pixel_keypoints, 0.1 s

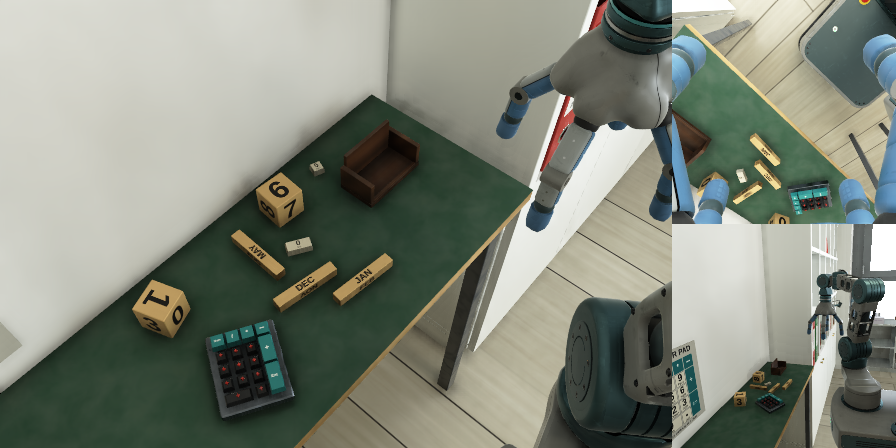R 247 -61 649, 2 59 81, -64 63 -44, 148, tips 0 -83 158, 84 0 158, 0 84 158, -84 0 158. Camera 765, -3 -59 -81

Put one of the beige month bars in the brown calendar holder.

R750279520760359504668472531t500511499i490500499m500490499r510500499
